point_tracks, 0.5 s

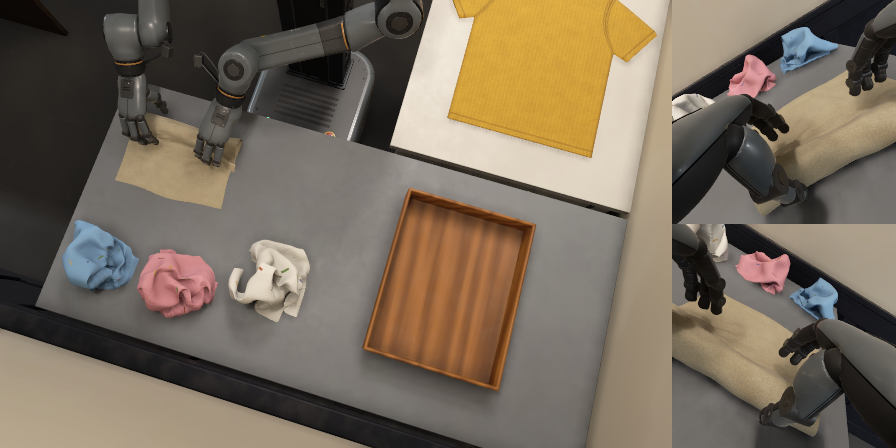R -432 -240 1200, 16 36 92, -26 92 -31, 69, tips 17 4 124, 27 89 125, 6 90 125, -16 90 121. L -297 -197 1188, -23 25 94, 32 -89 32, 68, tips 17 -4 123, 27 -89 125, 6 -89 124, -16 -89 121. Base. Camera 1165, 0 -20 -98
0: (128.7, 93.8, 1.089)
1: (162.6, 107.8, 1.214)
2: (148.8, 139.3, 1.186)
3: (0.017, 0.004, 0.124)
4: (0.027, 0.089, 0.125)
5: (0.006, 0.090, 0.125)
6: (-0.016, 0.090, 0.121)
10: (210.3, 118.0, 1.075)
11: (218.0, 125.4, 1.202)
12: (203.2, 156.4, 1.174)
13: (0.017, -0.004, 0.123)
14: (0.027, -0.089, 0.125)
15: (0.006, -0.089, 0.124)
16: (-0.016, -0.089, 0.121)
base: (0.000, 0.000, 0.000)

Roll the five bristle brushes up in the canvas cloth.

0: (131.1, 98.8, 1.106)
1: (164.9, 110.5, 1.230)
2: (151.8, 142.2, 1.205)
10: (212.0, 123.1, 1.092)
11: (219.8, 128.0, 1.218)
12: (205.5, 159.3, 1.193)
